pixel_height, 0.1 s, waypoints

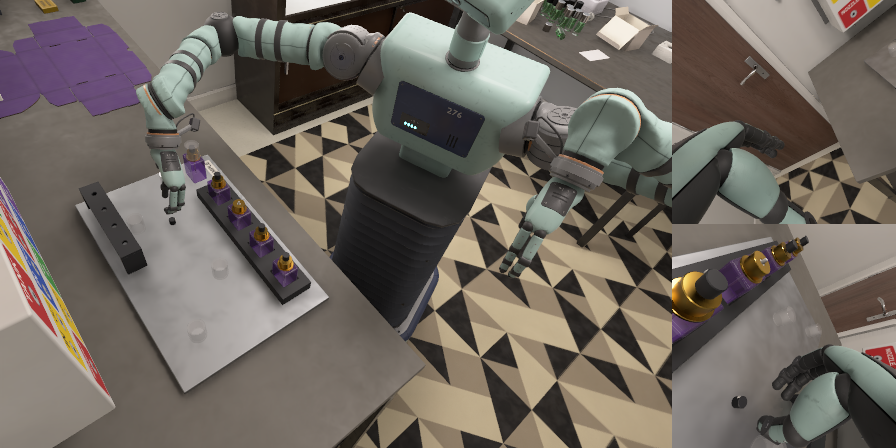R -255 703 594, -29 95 -10, 50 6 -86, 28, tips 13 19 104, 20 60 105, 5 59 105. L 338 474 373, 0 100 0, 50 0 87, 81, tips 13 10 103, 18 -89 104, 3 -90 105. Base. Camera 784, 11 77 63, 99 -14 0

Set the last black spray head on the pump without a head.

R167201080503530482496t500501500i500499500m500500500 L516245311500500500500 B500500500
